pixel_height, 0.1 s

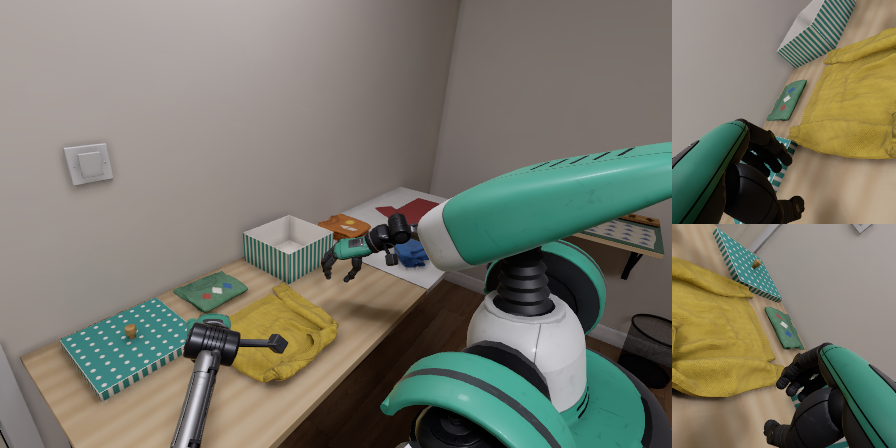R 30 538 850, -24 95 19, -97 -24 -2, 35, tips 15 22 124, 21 72 125, 5 72 125, -13 72 122, -28 74 109. L -215 535 538, -25 95 20, 21 25 -95, 35, tips 15 -22 125, 21 -72 126, 4 -72 126, -12 -72 122, -28 -74 109. Base. Camera 648, 2 41 91, 100 -5 0

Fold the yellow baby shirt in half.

R336273114494505494499t500500500i500500500m500501500r500500501l500500500 L212353117496495492499t500500500i500500500m500500500r500500500l500500500 B500500500
